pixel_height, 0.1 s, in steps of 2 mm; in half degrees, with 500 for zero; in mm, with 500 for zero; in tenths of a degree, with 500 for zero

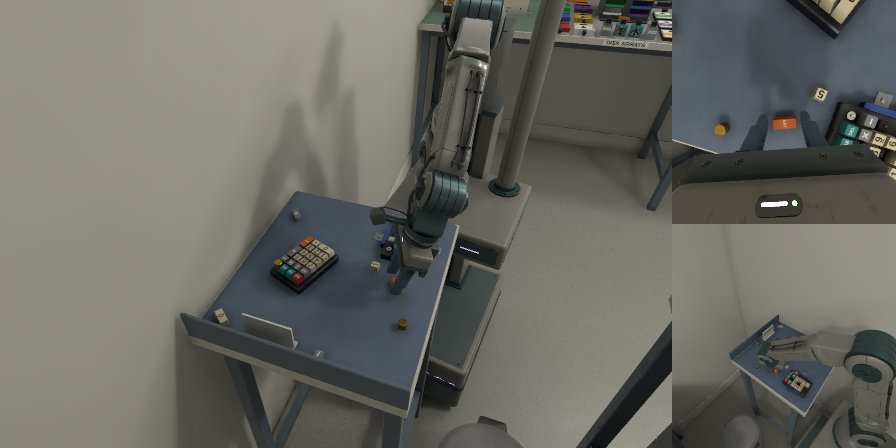R 90 685 602, -31 95 0, -1 -1 100, 46. Base. Camera 1563, -3 66 75, 100 4 0

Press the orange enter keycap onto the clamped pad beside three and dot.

R394279437500500500500 B500500500
